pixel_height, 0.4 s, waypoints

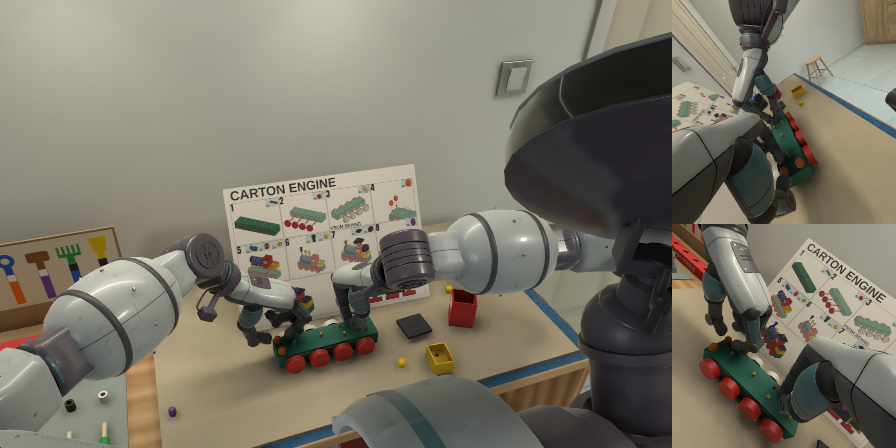R 45 755 769, 0 100 0, -54 1 84, 0, tips 19 49 153, 25 63 154, 9 56 79. L -99 769 733, 8 100 2, -93 8 -35, 10, tips 24 -36 133, 27 -80 136, 9 -54 91. Base. Camera 822, 1 56 83, 100 -2 0

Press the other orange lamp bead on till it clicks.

R351320065500500500500t504509497i501492497m500500501 L277327080500500500501t500501500i499500500m500500502 B500500500
